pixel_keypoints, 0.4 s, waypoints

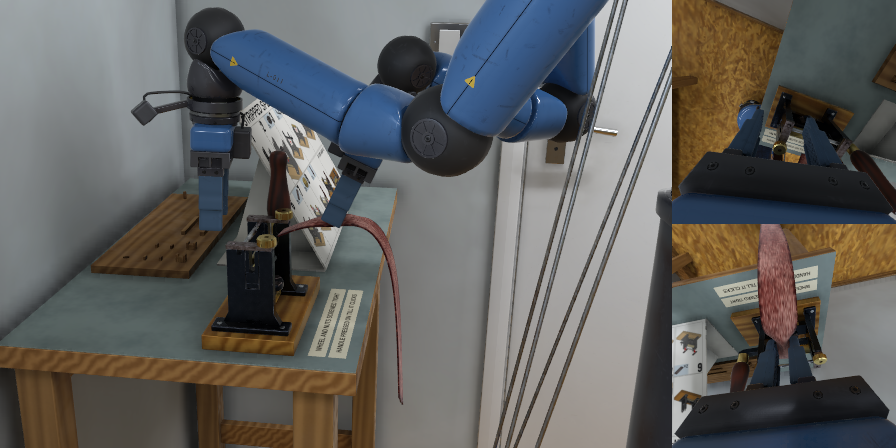R -1 -15 1094, -41 84 34, -13 32 -94, 17. L -160 -15 1038, -6 95 32, -3 -32 95, 56. Base. Camera 514, 1 -95 -32

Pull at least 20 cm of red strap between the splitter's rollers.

R535368500500477498496487502 L386342566395457561381481566 B500500500
